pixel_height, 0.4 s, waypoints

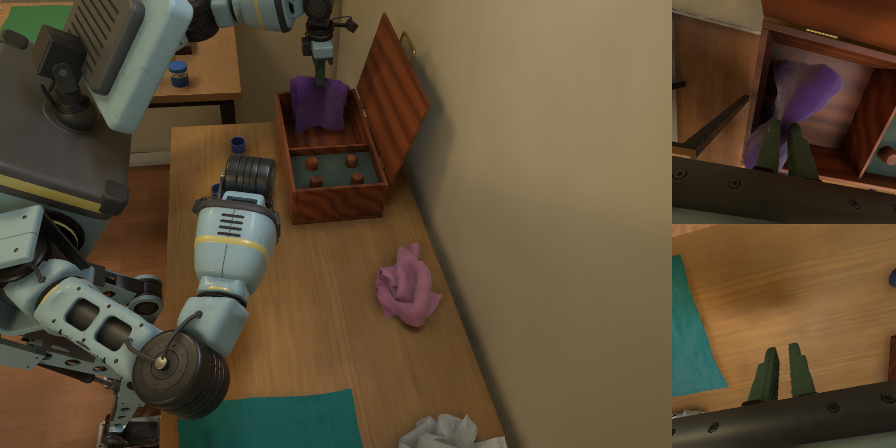R -94 780 598, -1 100 -1, -19 0 98, 13. L 13 774 1200, 5 100 1, 18 0 -98, 10. Base. Camera 959, 5 74 67, 100 -7 0

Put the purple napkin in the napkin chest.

R255260179 L322131072499500506495
